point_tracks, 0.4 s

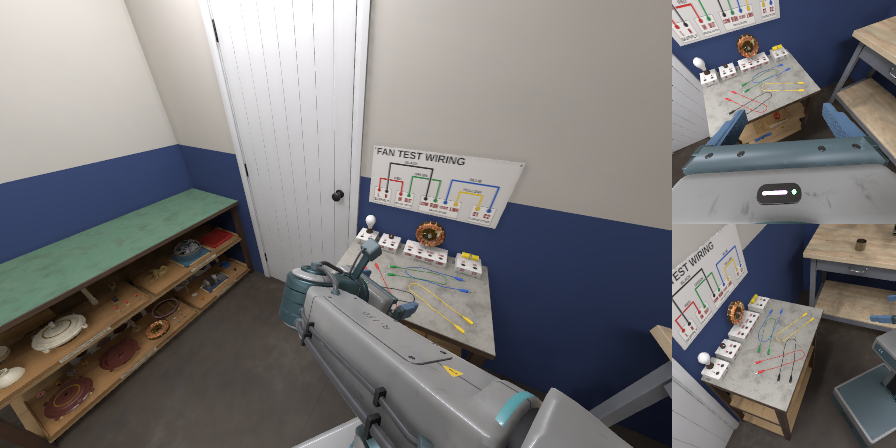R 107 138 470, 64 17 75, 65 39 -65, 110. Base. Head -20 33. Camera 784, 0 -84 -54
0: (352.8, 292.0, 0.381)
1: (363.5, 272.0, 0.513)
2: (413.3, 308.5, 0.428)
base: (0.000, 0.000, 0.000)
head: (-0.345, 0.576)

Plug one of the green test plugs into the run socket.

0: (353.1, 292.1, 0.381)
1: (363.7, 272.0, 0.513)
2: (413.6, 308.5, 0.428)
base: (0.019, -0.001, -0.068)
